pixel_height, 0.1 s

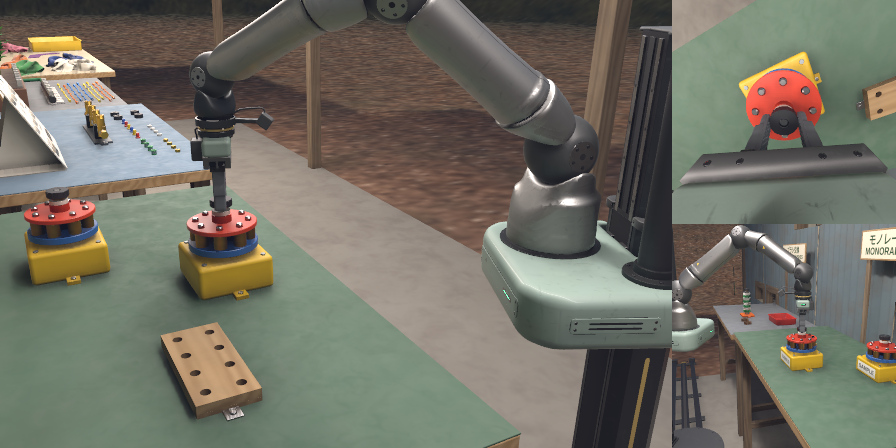R -210 368 1108, 0 100 0, 14 0 -99, 38. Base. Camera 527, 0 35 94, 100 0 0

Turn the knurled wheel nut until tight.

R220199159500500500462 B500500500
